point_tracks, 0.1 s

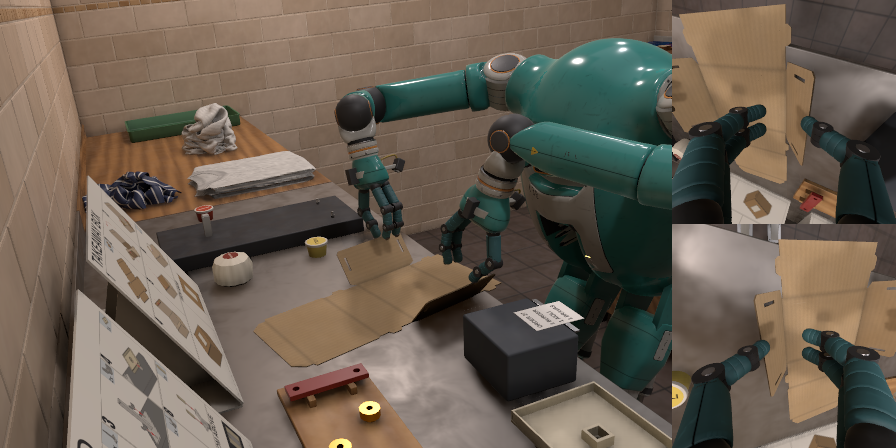R 91 13 1225, 24 97 9, 47 -4 -88, 35, tips 0 -24 145, 12 28 146, -12 28 146. L 215 69 1045, -20 83 52, 49 54 -69, 38, tips 0 27 144, 12 -27 146, -12 -27 146. Base. Camera 542, -10 -93 -36
0: (366.8, 169.9, 1.214)
1: (374.0, 229.9, 1.249)
2: (389.0, 229.1, 1.200)
3: (0.000, -0.024, 0.145)
4: (0.012, 0.028, 0.146)
5: (-0.012, 0.028, 0.146)
10: (486.6, 203.0, 0.983)
11: (474.5, 274.3, 1.025)
12: (452.8, 254.1, 1.065)
13: (0.000, 0.027, 0.144)
14: (0.012, -0.027, 0.146)
15: (-0.012, -0.027, 0.146)
base: (0.000, 0.000, 0.000)

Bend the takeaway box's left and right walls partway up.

0: (374.9, 168.0, 1.217)
1: (383.0, 227.8, 1.248)
2: (394.4, 227.6, 1.205)
3: (0.000, -0.016, 0.143)
10: (473.4, 200.5, 0.996)
11: (460.7, 268.1, 1.045)
12: (445.8, 252.1, 1.077)
13: (0.000, 0.014, 0.142)
14: (0.012, -0.028, 0.146)
15: (-0.012, -0.028, 0.146)
